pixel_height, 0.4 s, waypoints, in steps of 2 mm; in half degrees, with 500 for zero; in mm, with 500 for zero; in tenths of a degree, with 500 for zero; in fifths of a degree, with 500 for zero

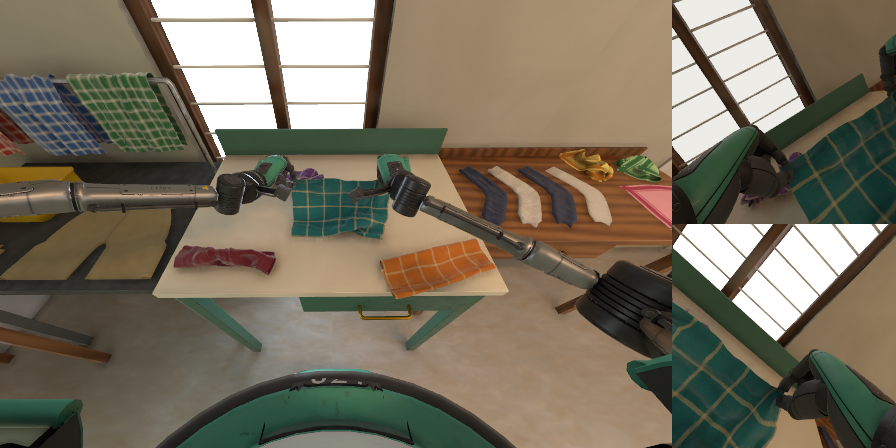R 128 410 500, 5 86 51, -7 -50 86, 0, tips 12 41 124, 19 51 125, 6 45 63, -10 43 56, -22 41 51. L -122 412 495, 29 85 45, -16 50 -85, 0, tips 15 -41 124, 16 -56 125, 7 -45 63, -10 -43 56, -22 -42 51. Base. Head 0 48. Camera 1393, 0 77 64, 100 0 0

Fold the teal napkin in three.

R383172509500500500500t505513495i501488495m500500500r500500500l501500501 L289174508500501499500t501490496i501509497m500500500r500500500l501501501 B500500500
